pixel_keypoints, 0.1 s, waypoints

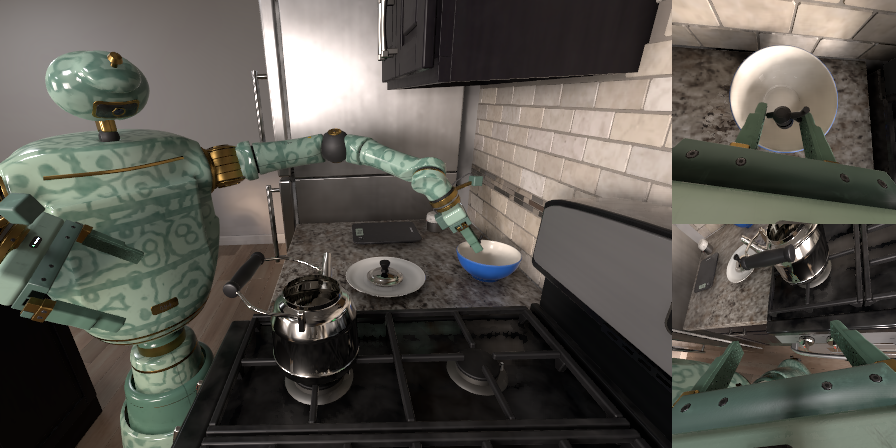R -290 84 447, 67 45 59, 25 61 -75, 110. L 348 47 821, 61 77 18, -19 37 -91, 42. Camera 1362, -5 -93 -36

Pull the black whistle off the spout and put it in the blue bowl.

R178538500298542500276651500 L614479505641542510638529499
